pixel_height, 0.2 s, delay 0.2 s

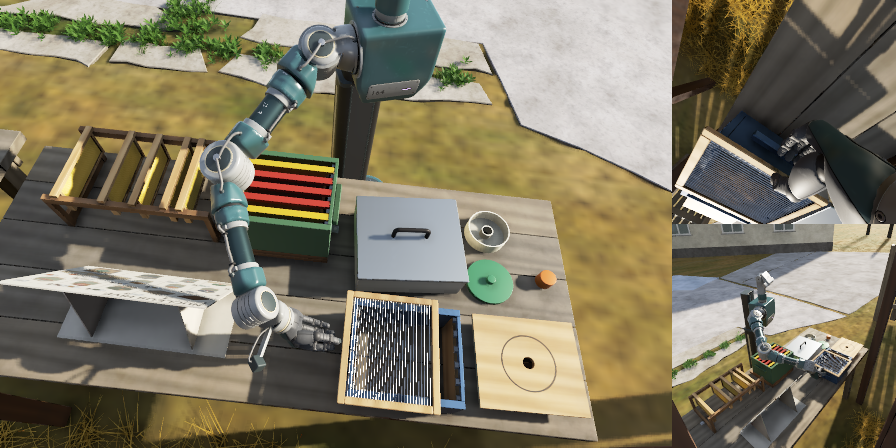R 39 942 225, 96 26 -10, -25 97 4, 26, tips 15 26 124, 21 67 125, 4 67 125, -12 68 122, -28 70 109. Base. Camera 1052, 4 87 49, 100 -5 0

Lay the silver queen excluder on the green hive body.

R336343109499500499501t500499500i500500500m500500500l500500500 B500500500
